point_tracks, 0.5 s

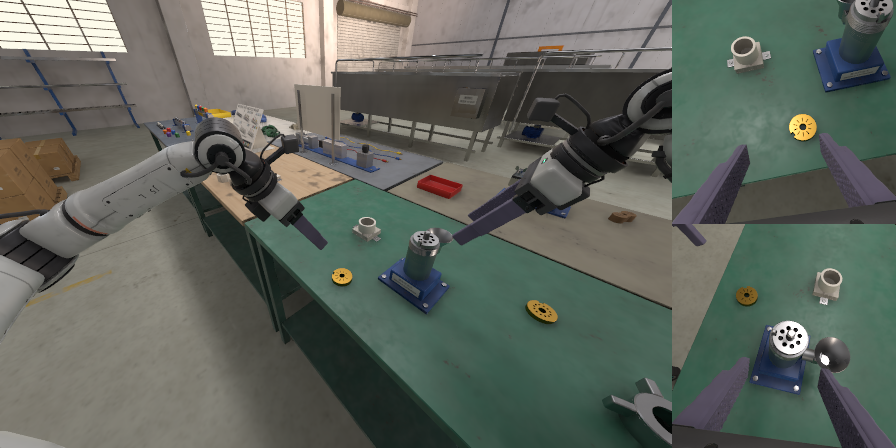R 262 4 437, -36 51 78, 67 -44 59, 81. L -62 20 516, 40 51 76, 63 46 -63, 82. Camera 487, 0 -82 -57
0: (534.2, 185.7, 0.343)
1: (460.4, 237.3, 0.407)
2: (476.9, 214.1, 0.467)
10: (277.2, 201.4, 0.424)
11: (321.3, 243.1, 0.483)
12: (296.7, 221.7, 0.548)

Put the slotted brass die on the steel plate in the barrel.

0: (601.6, 203.2, 0.282)
1: (495.2, 246.4, 0.371)
2: (531.6, 229.3, 0.406)
10: (308.1, 228.7, 0.505)
11: (339.5, 270.9, 0.541)
12: (327.1, 244.8, 0.620)
